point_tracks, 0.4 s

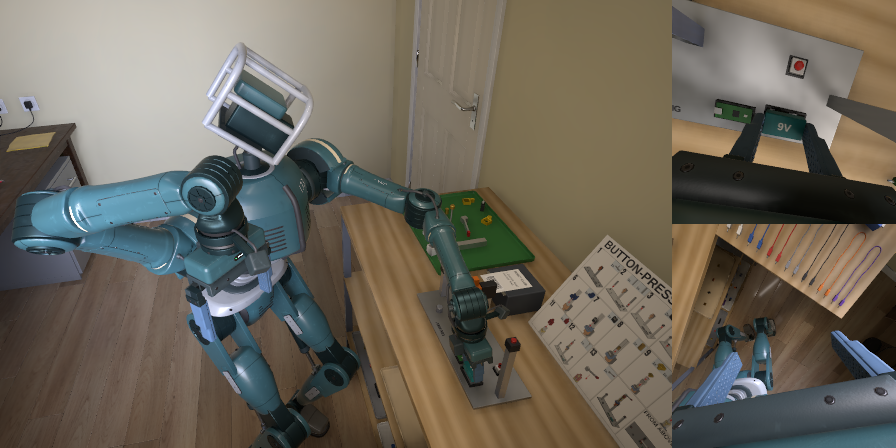R -147 125 686, 4 83 56, -57 48 -67, 110. L 316 331 1050, 20 80 57, 19 53 -82, 47. Base. Camera 916, -4 -83 -56
0: (223.9, 241.5, 0.620)
1: (266.4, 281.4, 0.730)
2: (205.0, 333.2, 0.643)
10: (469.7, 331.6, 0.982)
11: (478.2, 377.7, 1.023)
12: (465.4, 354.8, 1.078)
base: (0.000, 0.000, 0.000)

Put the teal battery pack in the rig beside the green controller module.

0: (223.7, 241.2, 0.620)
1: (266.3, 281.2, 0.730)
2: (204.9, 332.9, 0.643)
10: (469.2, 332.7, 0.985)
11: (476.9, 377.0, 1.029)
12: (466.0, 357.4, 1.076)
